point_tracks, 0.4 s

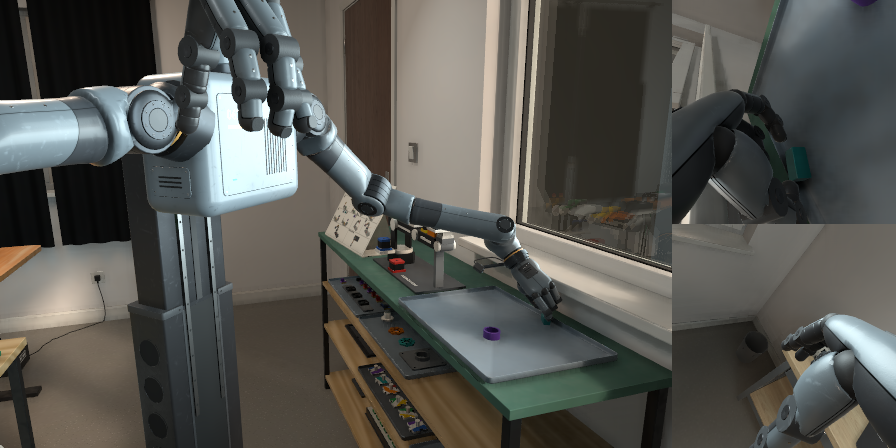R -75 -80 347, 3 98 21, 77 11 -63, 96, tips 17 -13 122, 29 106 123, 6 107 125, -18 107 121. L 530 224 1197, 51 82 25, -14 -21 97, 26, tips 17 -17 108, 27 -75 109, 6 -44 75, -13 -40 67. Base. Camera 515, -2 -98 -21
0: (219.5, -66.6, 0.322)
1: (187.1, 116.6, 0.384)
2: (288.6, 111.9, 0.311)
3: (0.017, -0.013, 0.122)
4: (0.029, 0.106, 0.123)
5: (0.006, 0.107, 0.125)
6: (-0.018, 0.107, 0.121)
10: (524.9, 274.1, 1.167)
11: (539.4, 308.2, 1.220)
12: (549.7, 315.3, 1.175)
13: (0.017, -0.017, 0.108)
14: (0.027, -0.075, 0.109)
15: (0.006, -0.044, 0.075)
16: (-0.013, -0.040, 0.067)
base: (0.000, 0.000, 0.000)

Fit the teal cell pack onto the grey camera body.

0: (219.4, -66.5, 0.322)
1: (187.0, 116.6, 0.384)
2: (288.4, 111.9, 0.311)
4: (0.029, 0.106, 0.124)
10: (529.4, 281.1, 1.170)
11: (543.6, 314.8, 1.223)
12: (554.1, 322.1, 1.179)
16: (-0.013, -0.041, 0.066)
